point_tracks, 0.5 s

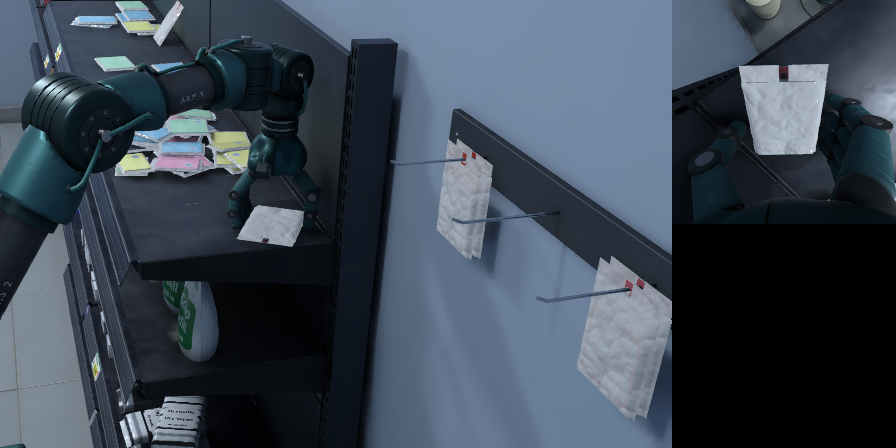R -101 -15 1438, -8 90 44, -98 -14 11, 95, tips 0 -58 145, 35 55 147, 12 55 147, -12 55 147, -35 55 147. Camera 643, 7 -90 -44
0: (277.5, 146.6, 1.386)
1: (308.0, 218.7, 1.432)
2: (240.6, 209.4, 1.445)
3: (0.000, -0.058, 0.145)
4: (0.035, 0.055, 0.147)
5: (0.012, 0.055, 0.147)
6: (-0.012, 0.055, 0.147)
7: (-0.035, 0.055, 0.147)

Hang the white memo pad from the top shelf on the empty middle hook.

0: (277.2, 148.0, 1.387)
1: (303.1, 219.2, 1.434)
2: (245.4, 211.5, 1.444)
3: (0.000, -0.051, 0.145)
4: (0.035, 0.049, 0.147)
5: (0.012, 0.049, 0.147)
6: (-0.012, 0.049, 0.147)
7: (-0.035, 0.049, 0.147)
